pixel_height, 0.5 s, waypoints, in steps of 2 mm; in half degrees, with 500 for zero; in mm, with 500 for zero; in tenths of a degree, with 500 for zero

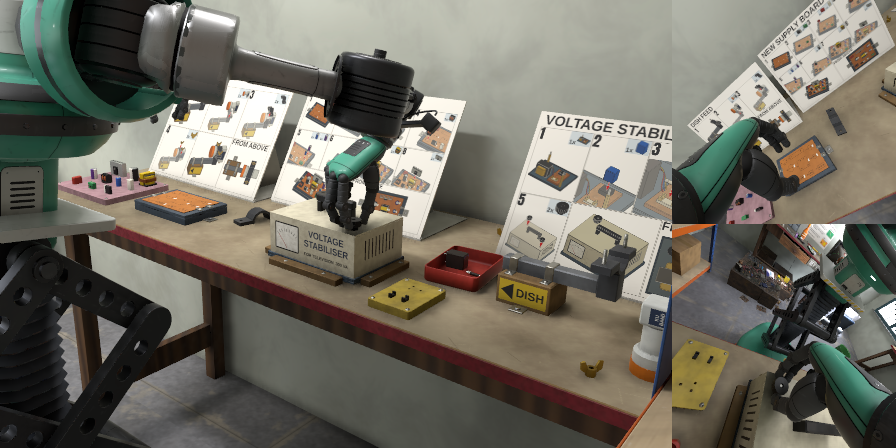R 34 362 1110, 0 100 0, -83 0 -56, 22, tips 15 26 124, 24 62 126, 6 63 125, -10 40 66, -22 39 59. L -343 239 1406, 0 100 0, -64 -1 -77, 43, tips 15 -18 124, 24 -76 126, 6 -76 125, -10 -40 66, -22 -39 60. Base. Camera 1192, 0 32 95, 100 -1 0

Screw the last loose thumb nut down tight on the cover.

R352219414500614501482t501513497i498492498m500495498r500500497l501500497 L165114476500500500499t500499500i500500500m500500500r500500500l500500499
